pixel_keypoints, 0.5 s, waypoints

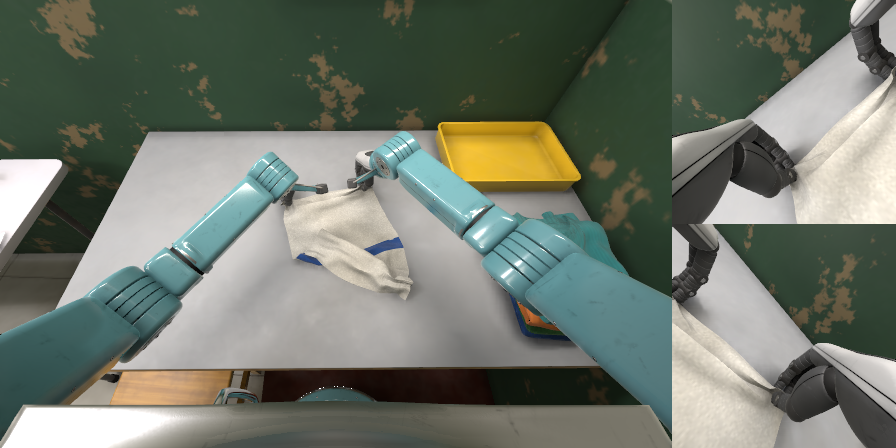R 73 -97 755, 0 55 83, -24 -81 54, 0, tips 17 43 122, 21 57 124, 5 57 124. L -119 -59 729, 0 55 83, 23 81 -54, 0, tips 16 -42 122, 19 -56 125, 5 -55 123. Base. Head 0 56. Camera 593, 0 -56 -83

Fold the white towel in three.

R534365423530427437528419437t502518492i499486495m500494497 L441386427449448440448439440t503479491i500518492m500506498 B500500500 E500500
